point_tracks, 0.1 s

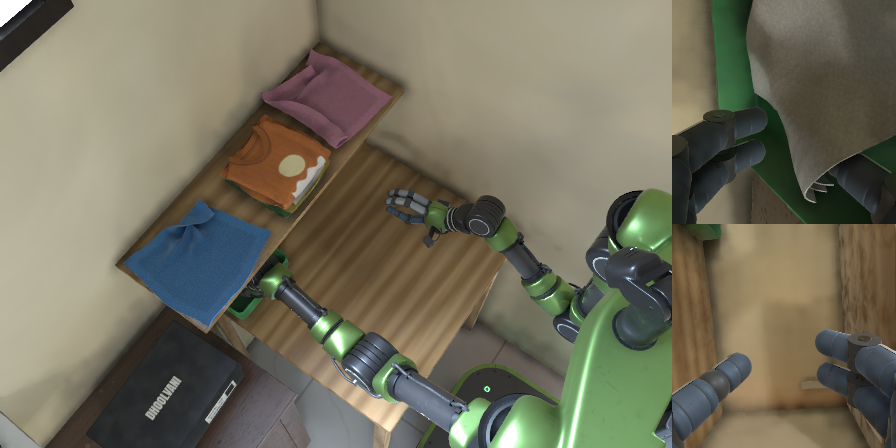R 138 -48 1680, -93 -28 22, -7 -45 -89, 40, tips 0 -30 145, 12 28 146, -12 28 147. L -275 141 1765, -62 1 78, 59 67 46, 22, tips 0 21 145, 12 -19 146, -12 -19 147. Base. Camera 2493, -4 -44 -90
0: (438.8, 217.1, 1.653)
1: (391.4, 209.2, 1.706)
2: (391.4, 197.4, 1.653)
3: (0.000, -0.030, 0.145)
4: (0.012, 0.028, 0.146)
5: (-0.012, 0.028, 0.147)
10: (252.8, 280.6, 1.671)
11: (233.4, 283.0, 1.775)
12: (222.6, 272.6, 1.755)
13: (0.000, 0.021, 0.145)
14: (0.012, -0.019, 0.146)
15: (-0.012, -0.019, 0.147)
base: (0.000, 0.000, 0.000)

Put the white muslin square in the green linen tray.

0: (438.9, 217.1, 1.653)
1: (391.4, 209.3, 1.706)
2: (391.4, 197.4, 1.652)
3: (0.000, -0.029, 0.145)
10: (249.6, 284.9, 1.666)
11: (230.4, 287.0, 1.770)
12: (219.5, 276.7, 1.750)
